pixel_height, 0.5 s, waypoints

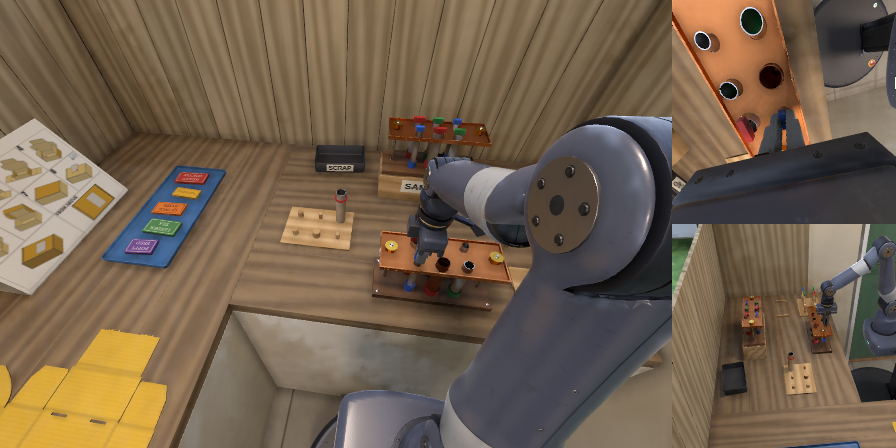R 192 542 389, 0 100 0, -14 0 -99, 9. Base. Camera 702, 0 74 67, 100 0 0

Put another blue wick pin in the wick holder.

R435216288500500500498 B500500500
